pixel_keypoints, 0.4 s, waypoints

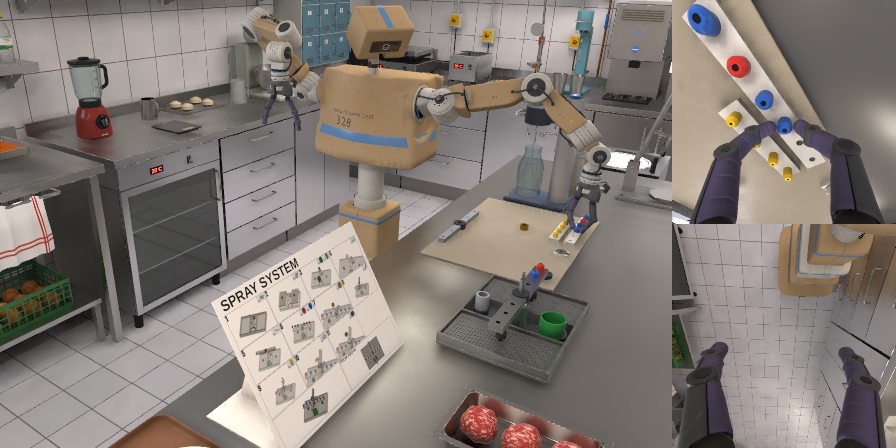R -186 -343 1994, -1 92 40, 83 23 -51, 126, tips 0 -74 146, 0 74 147. L 766 8 1849, -10 93 36, 43 37 -83, 19, tips 0 19 147, 0 -17 147. Base. Camera 774, 1 -92 -40

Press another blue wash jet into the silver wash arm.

R444296500 L749449500742504504736501496t500481492i500525488 B500500500
